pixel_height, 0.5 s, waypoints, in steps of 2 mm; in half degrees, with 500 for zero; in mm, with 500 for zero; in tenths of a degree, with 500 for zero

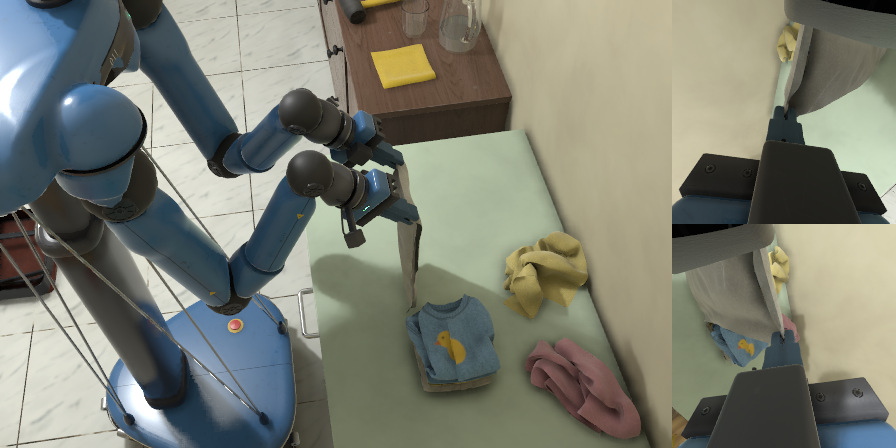R 82 1009 745, 73 67 12, 67 -74 6, 4. L 63 1009 873, 74 67 7, -66 74 -12, 2. Base. Camera 2172, -4 81 58, 100 5 0

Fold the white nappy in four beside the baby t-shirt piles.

R408213582500500500496 L394158581500500500498 B492478500
